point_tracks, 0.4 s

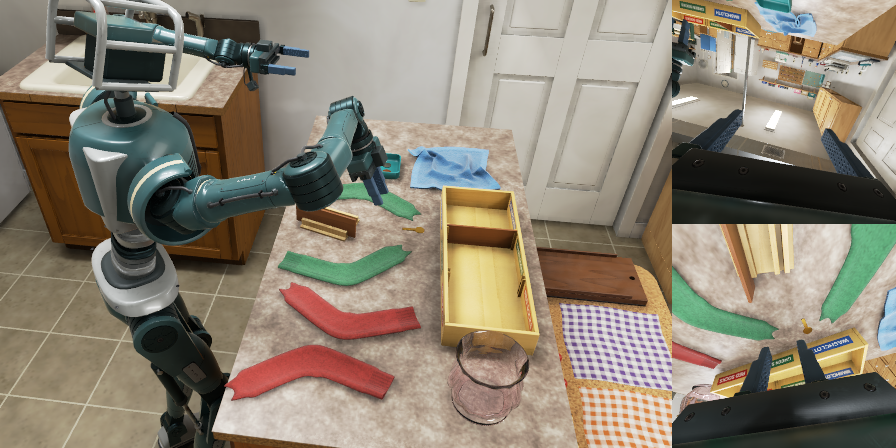R 101 -68 1340, 38 80 47, 33 -59 74, 36. L -103 -443 1606, 97 18 -19, 26 -61 75, 110. Base. Camera 900, 1 -78 -62
0: (360.3, 148.2, 1.284)
1: (375.7, 200.2, 1.319)
2: (382.4, 186.7, 1.361)
10: (256.0, 55.7, 1.629)
11: (304.4, 51.9, 1.655)
12: (289.6, 70.9, 1.557)
base: (0.000, 0.000, 0.000)

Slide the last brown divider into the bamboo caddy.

0: (317.1, 142.8, 1.301)
1: (331.2, 195.3, 1.333)
2: (341.2, 182.7, 1.373)
10: (256.0, 55.7, 1.629)
11: (304.4, 51.9, 1.655)
12: (289.7, 70.9, 1.557)
